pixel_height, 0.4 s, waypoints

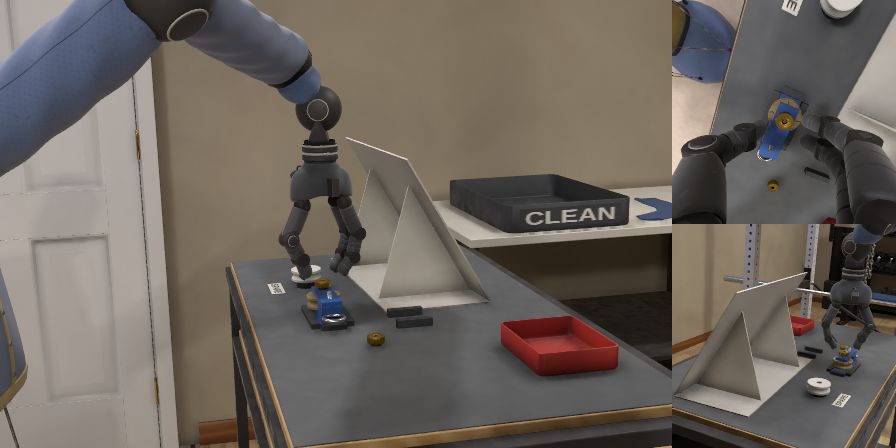R -34 357 1448, -1 100 -1, 86 1 52, 44, tips 0 -34 177, 15 32 178, -15 32 178. Camera 464, -1 20 98, 100 3 0

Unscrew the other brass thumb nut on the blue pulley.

R322263107501506500501t500501500i500500500m500500500
